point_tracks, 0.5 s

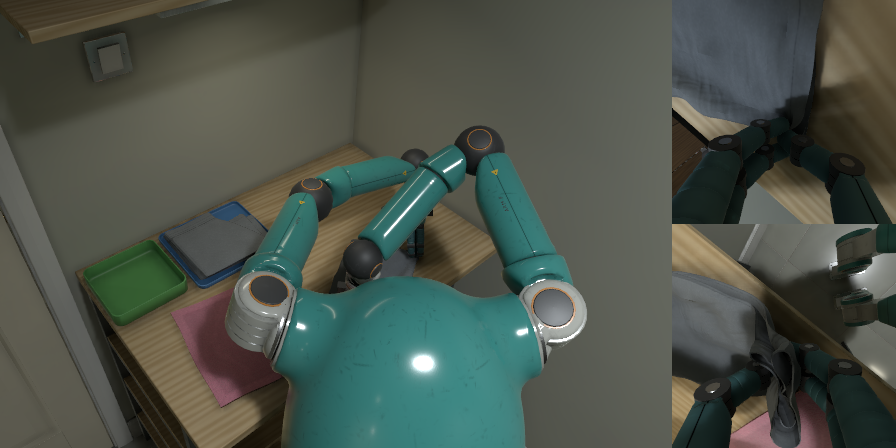R 48 202 1205, 0 59 81, -16 80 -58, 0, tips 0 -10 145, 12 4 147, -12 5 147. L 203 70 1418, 7 90 42, 14 -43 89, 0, tips 0 2 144, 12 -3 147, -12 2 145. Base. Camera 1820, 4 -74 -67
0: (359.3, 289.4, 1.108)
1: (357.8, 312.6, 1.211)
2: (356.5, 320.9, 1.199)
3: (0.000, -0.010, 0.145)
4: (0.012, 0.004, 0.147)
5: (-0.012, 0.005, 0.147)
10: (414.5, 207.3, 1.367)
11: (415.1, 248.9, 1.426)
12: (415.0, 252.6, 1.409)
13: (0.000, 0.002, 0.144)
14: (0.012, -0.003, 0.147)
15: (-0.012, 0.002, 0.145)
base: (0.000, 0.000, 0.000)

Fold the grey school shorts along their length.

0: (358.7, 293.0, 1.099)
1: (357.2, 316.0, 1.203)
2: (355.9, 324.6, 1.191)
3: (0.000, 0.016, 0.131)
4: (0.012, -0.016, 0.136)
5: (-0.012, -0.016, 0.136)
10: (414.3, 208.1, 1.369)
11: (414.9, 249.6, 1.428)
12: (414.8, 253.3, 1.410)
13: (0.000, -0.011, 0.137)
14: (0.012, 0.011, 0.140)
15: (-0.012, 0.011, 0.140)
